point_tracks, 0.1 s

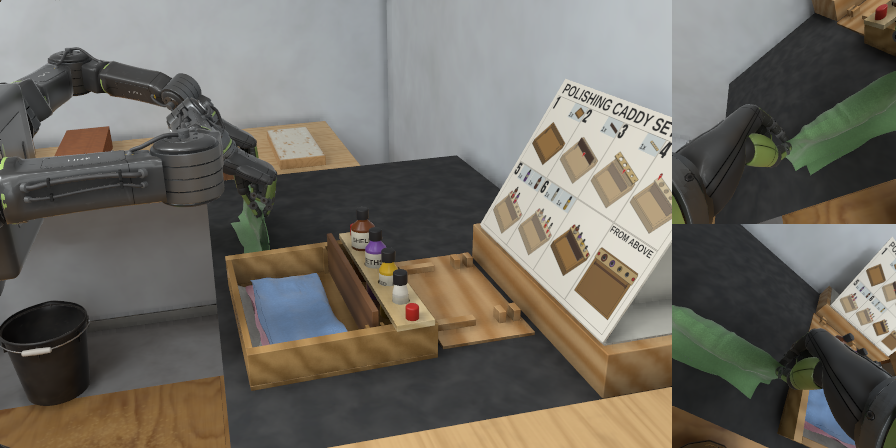R -149 -24 1331, 3 90 44, 97 -13 20, 0, tips 16 47 123, 16 61 125, 6 45 63, -10 43 56, -22 42 51. L -204 -98 1519, 6 94 34, -97 14 -22, 0, tips 16 -47 122, 16 -62 124, 7 -45 63, -10 -43 56, -22 -42 51. Base. Camera 591, -5 -92 -39
0: (251.7, 151.2, 1.278)
1: (251.9, 211.2, 1.329)
2: (262.3, 209.8, 1.333)
3: (0.016, 0.047, 0.123)
4: (0.016, 0.061, 0.125)
5: (0.006, 0.045, 0.063)
6: (-0.010, 0.043, 0.056)
7: (-0.022, 0.042, 0.051)
10: (235.4, 123.8, 1.479)
11: (237.0, 178.7, 1.517)
12: (246.1, 177.5, 1.521)
13: (0.016, -0.047, 0.122)
14: (0.016, -0.062, 0.124)
15: (0.007, -0.045, 0.063)
16: (-0.010, -0.043, 0.056)
17: (-0.022, -0.042, 0.051)
base: (0.000, 0.000, 0.000)

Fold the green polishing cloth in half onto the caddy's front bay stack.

0: (260.9, 156.6, 1.285)
1: (260.8, 216.0, 1.336)
2: (271.2, 214.7, 1.340)
3: (0.018, 0.063, 0.116)
4: (0.019, 0.041, 0.117)
6: (-0.011, 0.042, 0.056)
7: (-0.021, 0.041, 0.051)
10: (243.5, 127.9, 1.486)
11: (245.0, 182.5, 1.524)
12: (254.0, 181.3, 1.528)
13: (0.016, -0.052, 0.120)
14: (0.017, -0.055, 0.122)
17: (-0.021, -0.042, 0.051)
